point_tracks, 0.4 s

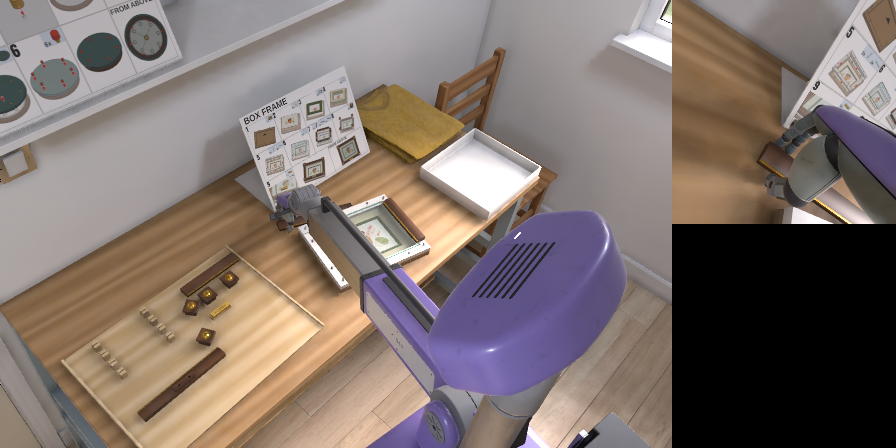R -147 -6 1866, -7 67 74, -38 -70 60, 37, tips 15 22 122, 24 74 123, 6 73 123, -9 31 78, -18 32 70. Base. Camera 1390, 6 -68 -73
0: (285.1, 192.3, 1.777)
1: (288.0, 227.9, 1.849)
2: (281.6, 214.3, 1.883)
3: (0.015, 0.022, 0.122)
4: (0.024, 0.074, 0.123)
5: (0.006, 0.073, 0.123)
6: (-0.009, 0.031, 0.078)
7: (-0.018, 0.032, 0.070)
base: (0.000, 0.000, 0.000)

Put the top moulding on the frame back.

0: (285.2, 193.3, 1.780)
1: (287.8, 228.2, 1.853)
2: (281.9, 215.8, 1.884)
3: (0.015, 0.026, 0.122)
4: (0.024, 0.069, 0.123)
5: (0.006, 0.069, 0.123)
6: (-0.009, 0.032, 0.077)
